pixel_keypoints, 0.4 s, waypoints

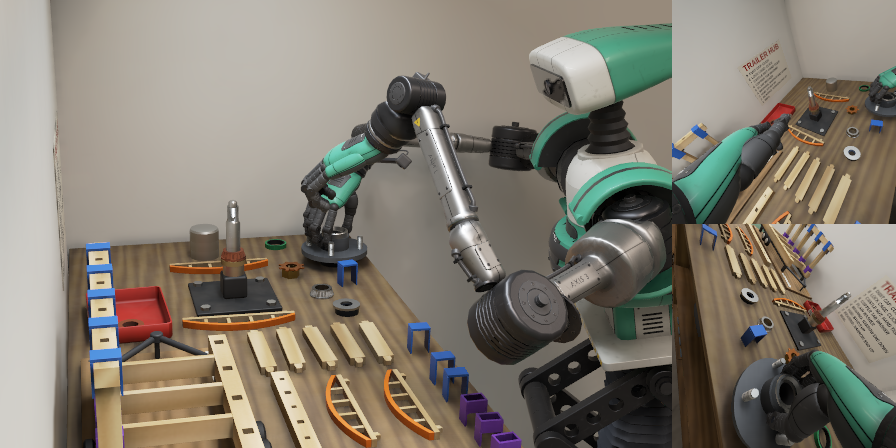R -2 30 1954, -9 93 34, -60 22 -77, 46, tips 16 17 124, 23 78 126, 3 78 125, -12 70 122, -27 81 109. L 26 -27 1466, 6 84 53, 95 11 -29, 0, tips 62 -98 78, 23 -84 107, 5 -88 114, -13 -83 108, -32 -73 95. Base. Camera 1541, 2 -95 -31

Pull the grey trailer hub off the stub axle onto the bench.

R503441501505521498490530504t501514496i499491498m500495499l500499501 L511366500522473500509471500t502502502i500503497m500505498r500504498l500504497 B500500500
